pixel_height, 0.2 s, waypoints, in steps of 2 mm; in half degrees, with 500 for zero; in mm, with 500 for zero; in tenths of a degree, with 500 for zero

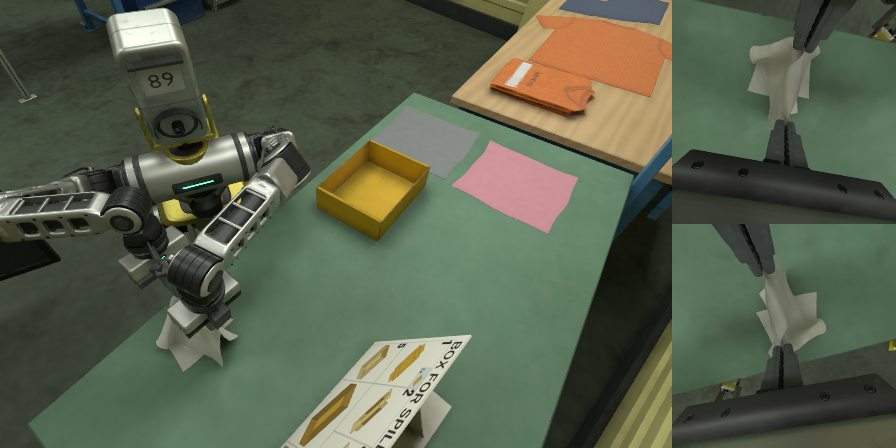R -303 669 401, 13 99 -11, -64 0 -77, 3. L -219 669 330, -13 98 11, 64 0 76, 3. Base. Camera 1622, 1 76 65, 100 -2 0

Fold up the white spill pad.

R187271488500500500503 L222303488500500500503 B500500500
